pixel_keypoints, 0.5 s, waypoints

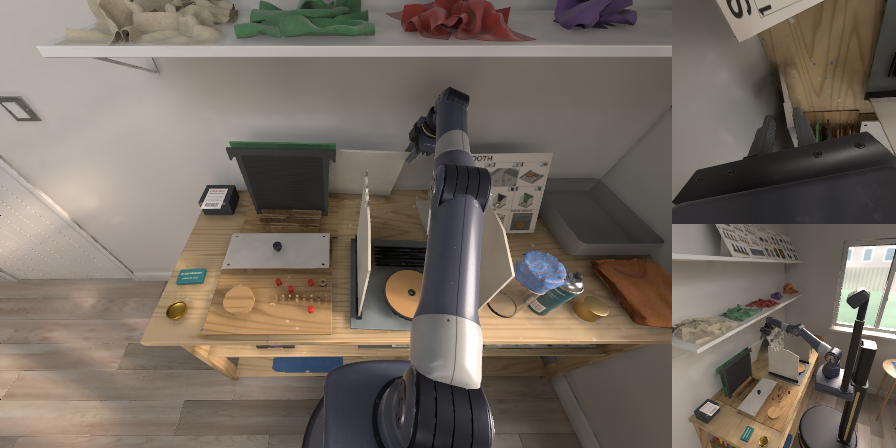R 253 -239 893, -25 36 90, -4 92 -38, 28. Base. Head 0 49. Camera 786, 0 -66 -75

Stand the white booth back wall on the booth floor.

R521369531524394528524411530 B500500500
